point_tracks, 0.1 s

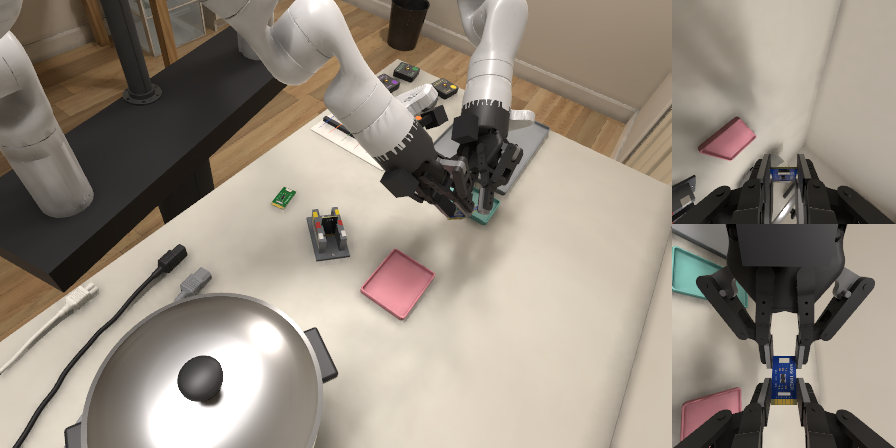R 172 -32 621, 68 58 45, 57 -4 -82, 27. L 216 -39 652, -16 97 -16, 57 -4 -82, 28. Camera 603, 10 -62 -78
0: (402.1, 147.9, 0.567)
1: (439.1, 202.9, 0.640)
2: (464.4, 200.2, 0.602)
10: (482.6, 125.5, 0.670)
11: (487.7, 196.5, 0.632)
12: (461.6, 199.2, 0.671)

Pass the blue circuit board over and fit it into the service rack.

0: (402.0, 147.9, 0.567)
1: (445.9, 202.2, 0.629)
2: (457.0, 201.0, 0.612)
10: (482.6, 125.5, 0.670)
11: (479.8, 197.3, 0.643)
12: (468.9, 198.5, 0.660)
